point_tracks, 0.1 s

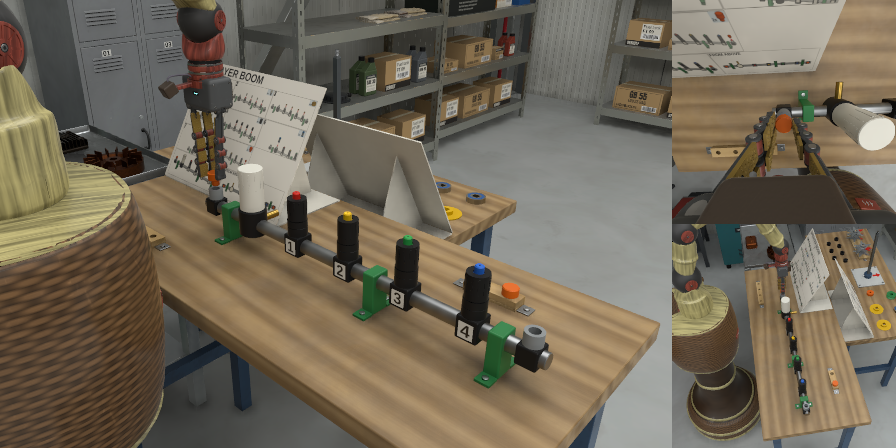R -239 -111 1202, -1 90 43, 72 30 -63, 26. Base. Camera 558, 0 -90 -43
0: (207.8, 105.9, 1.150)
1: (206.1, 163.4, 1.216)
2: (220.0, 169.1, 1.187)
base: (0.000, 0.000, 0.000)

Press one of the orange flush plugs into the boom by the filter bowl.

0: (207.6, 107.9, 1.152)
1: (209.6, 166.9, 1.209)
2: (215.8, 169.3, 1.197)
